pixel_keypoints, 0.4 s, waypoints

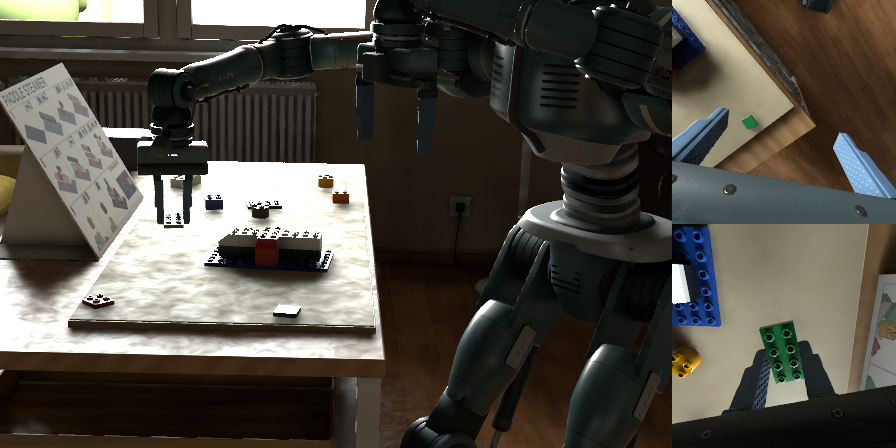R -266 -13 1833, -3 97 26, -99 2 -17, 31. L 77 -115 1489, -2 97 25, 61 21 -77, 110. Base. Camera 520, 2 -97 -25

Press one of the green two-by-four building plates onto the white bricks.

R367363486373471486361473486 L560234501589381500526358500 B500500500
